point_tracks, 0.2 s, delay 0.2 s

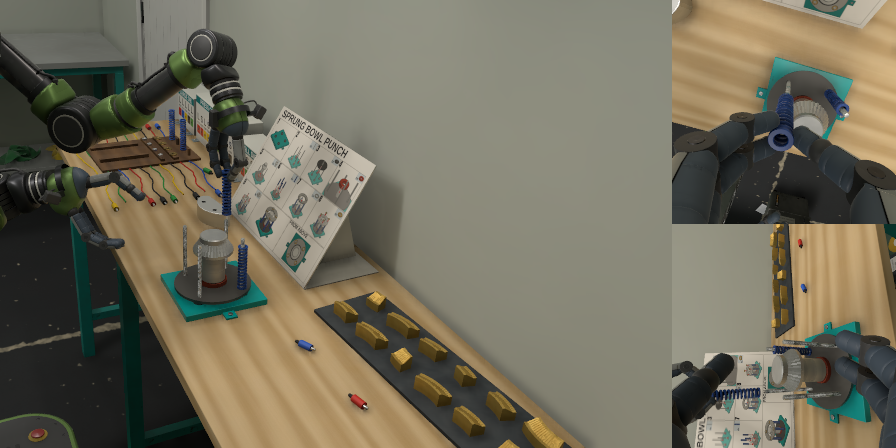R -384 -10 1275, 89 45 6, -45 89 11, 80, tips 0 -49 145, 12 48 146, -12 48 146. L -216 -104 1387, -11 87 47, 63 43 -65, 9, tips 0 14 145, 12 -12 146, -12 -12 146. Base. Camera 783, 9 -89 -44
0: (64.8, 188.2, 1.267)
1: (136.4, 193.3, 1.269)
2: (113.6, 241.8, 1.280)
3: (0.000, -0.049, 0.145)
4: (0.012, 0.048, 0.146)
5: (-0.012, 0.048, 0.146)
10: (228.9, 113.6, 1.330)
11: (230.3, 173.6, 1.377)
12: (222.6, 167.9, 1.396)
13: (0.000, 0.014, 0.145)
14: (0.012, -0.012, 0.146)
15: (-0.012, -0.012, 0.146)
base: (0.000, 0.000, 0.000)

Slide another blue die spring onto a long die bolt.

0: (64.8, 188.2, 1.267)
1: (136.4, 193.3, 1.269)
2: (113.5, 241.9, 1.280)
10: (229.5, 123.6, 1.340)
11: (228.9, 182.0, 1.389)
12: (223.7, 178.0, 1.402)
13: (0.000, 0.001, 0.139)
14: (0.012, 0.000, 0.140)
15: (-0.012, -0.001, 0.142)
